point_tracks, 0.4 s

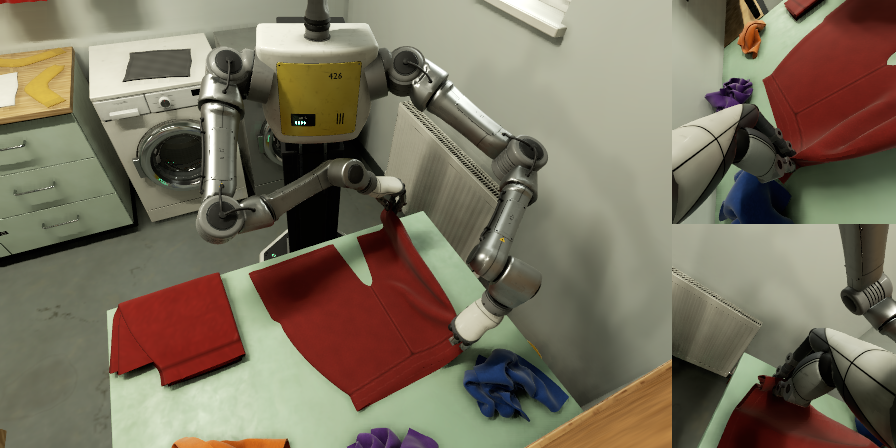R 171 -57 1123, 21 60 78, 95 -32 -1, 0, tips 17 39 135, 25 53 135, 6 53 136, -11 52 132. L 317 275 923, 17 53 83, 81 -55 19, 1, tips 17 -39 135, 26 -55 136, 9 -57 136, -11 -52 132. Base. Camera 1748, 5 -66 -75
0: (386.8, 177.3, 1.030)
1: (387.6, 205.5, 1.123)
2: (393.8, 203.4, 1.123)
3: (0.017, 0.039, 0.135)
4: (0.025, 0.053, 0.135)
5: (0.006, 0.053, 0.136)
6: (-0.011, 0.052, 0.132)
10: (466.6, 317.0, 0.823)
11: (463.9, 329.8, 0.924)
12: (457.7, 334.8, 0.921)
13: (0.017, -0.039, 0.135)
14: (0.026, -0.055, 0.136)
15: (0.009, -0.057, 0.136)
16: (-0.011, -0.052, 0.132)
base: (0.000, 0.000, 0.000)

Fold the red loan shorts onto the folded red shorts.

0: (387.1, 177.2, 1.030)
1: (387.7, 205.4, 1.124)
2: (394.1, 203.3, 1.123)
3: (0.022, 0.084, 0.111)
4: (0.018, 0.029, 0.122)
5: (0.005, 0.038, 0.128)
10: (467.0, 316.8, 0.824)
11: (464.0, 329.8, 0.925)
12: (458.1, 334.7, 0.921)
13: (0.023, -0.084, 0.110)
14: (0.018, -0.028, 0.122)
15: (0.006, -0.042, 0.128)
base: (0.013, -0.041, 0.002)
